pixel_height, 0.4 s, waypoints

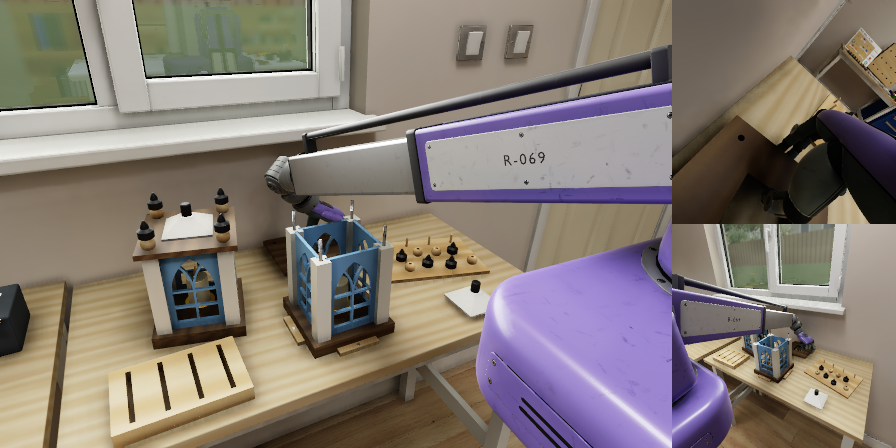R -16 525 948, 0 100 0, 90 0 43, 43, tips 15 17 122, 23 75 123, 6 75 123, -8 29 69, -16 31 59. Base. Camera 550, 0 44 90, 100 -1 0

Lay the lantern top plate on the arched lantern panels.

R335235052499503502485t502527493i499486498m500487497r500500495l500500498
